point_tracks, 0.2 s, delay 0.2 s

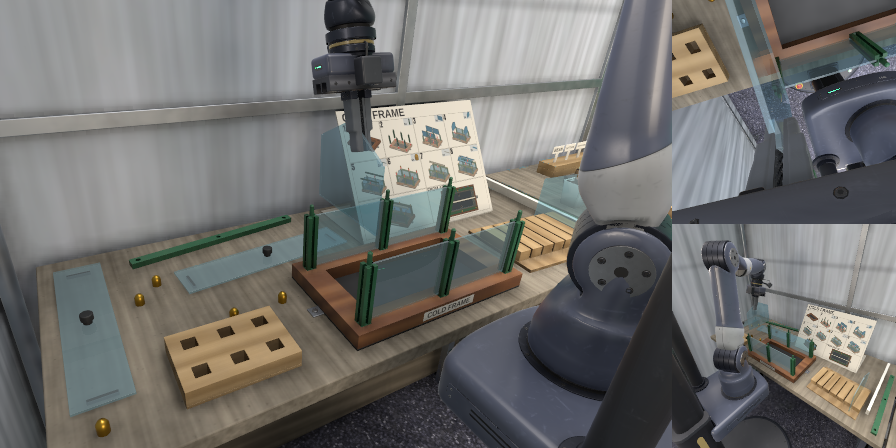R 36 -117 656, 11 97 22, 85 -20 49, 3. Base. Camera 504, 6 -89 -46
0: (351.5, 54.9, 0.630)
1: (352.9, 143.0, 0.651)
2: (366.2, 141.2, 0.662)
base: (0.000, 0.000, 0.000)

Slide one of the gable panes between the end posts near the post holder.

0: (343.4, 66.0, 0.632)
1: (345.4, 153.4, 0.653)
2: (357.0, 151.7, 0.663)
